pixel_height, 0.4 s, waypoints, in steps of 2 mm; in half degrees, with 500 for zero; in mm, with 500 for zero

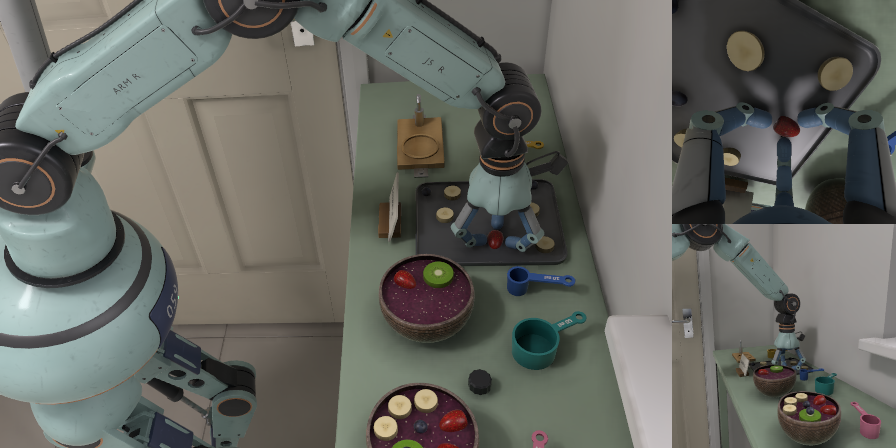R 158 776 721, 1 100 0, -21 0 -98, 32, tips 0 -23 132, 22 13 133, -21 13 132. Camera 1641, -8 70 71, 99 11 0

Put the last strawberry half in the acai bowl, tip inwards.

R495239431500500500494t500500499i496497498m504497498
